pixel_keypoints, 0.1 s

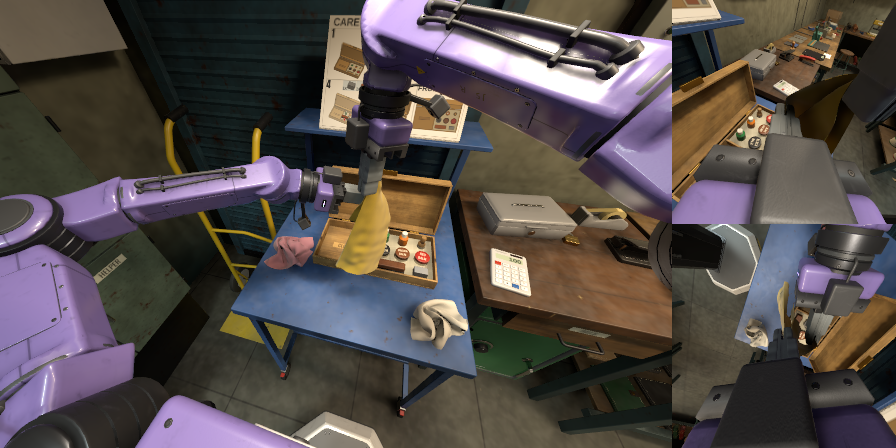R 57 -68 401, -6 74 67, -38 -64 67, 2. L 75 -60 492, 96 12 25, 10 69 -72, 2. Base. Camera 1413, 0 -72 -69

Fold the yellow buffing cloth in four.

R544336500533446505529439496 L480444497533460503532455493 B500500500
